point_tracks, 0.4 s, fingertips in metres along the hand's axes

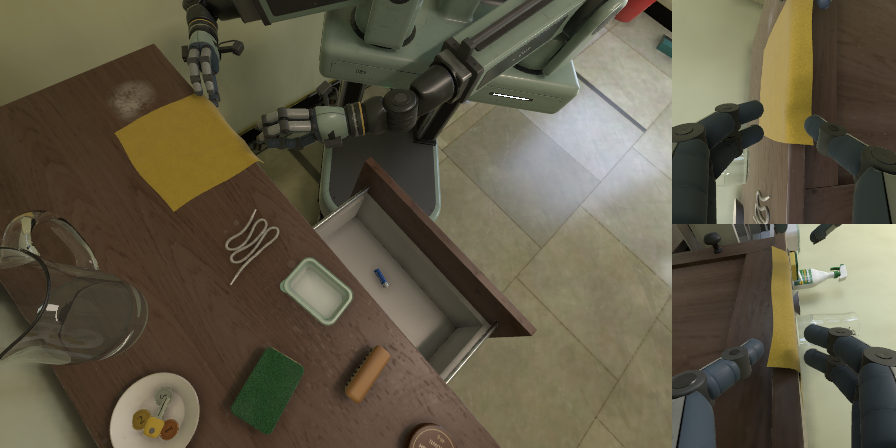R -260 -259 650, 18 94 -29, 6 -31 -95, 34, tips 0 -26 145, 12 25 147, -12 25 147. L -124 -163 598, -98 17 9, 12 15 98, 34, tips 0 26 145, 12 -25 147, -12 -25 147. Camera 759, 14 -36 -92
0: (203.8, 50.0, 0.684)
1: (211.6, 104.5, 0.675)
2: (203.3, 86.5, 0.624)
3 thumb: (0.000, -0.026, 0.145)
4 index: (0.012, 0.025, 0.147)
5 middle: (-0.012, 0.025, 0.147)
10: (331.4, 123.7, 0.586)
11: (273.3, 142.2, 0.624)
12: (263.9, 130.1, 0.571)
13 thumb: (0.000, 0.026, 0.145)
14 index: (0.012, -0.025, 0.147)
15 middle: (-0.012, -0.025, 0.147)

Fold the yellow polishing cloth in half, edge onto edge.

0: (203.4, 49.9, 0.684)
1: (211.2, 104.6, 0.675)
2: (202.8, 86.4, 0.623)
3 thumb: (0.000, -0.027, 0.146)
10: (319.1, 141.5, 0.619)
11: (261.7, 158.6, 0.643)
12: (254.4, 146.3, 0.591)
13 thumb: (0.000, 0.026, 0.146)
